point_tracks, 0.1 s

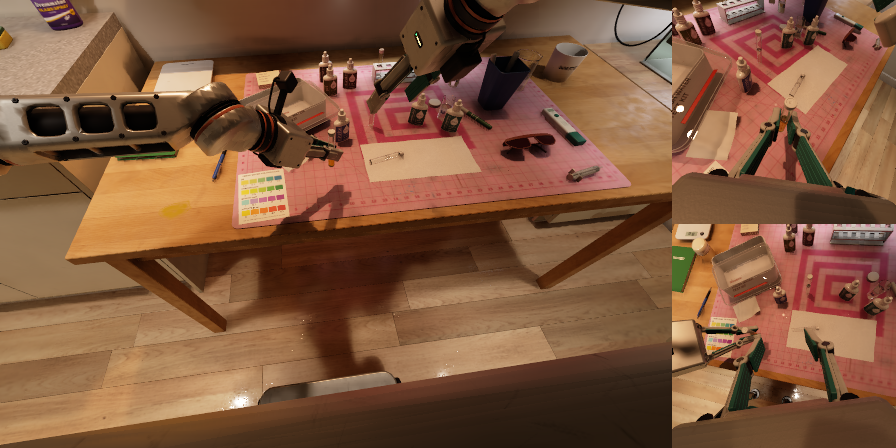R 103 -222 485, -26 9 96, 88 -38 27, 70. L -10 -155 596, 59 -5 81, 63 64 -43, 12. Camera 503, 0 -56 -83
0: (435.6, 47.2, 0.370)
1: (372.2, 102.2, 0.473)
2: (414.8, 88.9, 0.497)
10: (289.9, 139.6, 0.499)
11: (335.3, 154.5, 0.589)
12: (325.8, 146.4, 0.603)

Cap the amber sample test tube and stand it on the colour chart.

0: (441.2, 44.7, 0.367)
1: (376.6, 100.9, 0.471)
2: (419.3, 87.6, 0.495)
10: (256.5, 147.1, 0.491)
11: (304.8, 158.2, 0.586)
12: (298.7, 153.2, 0.594)
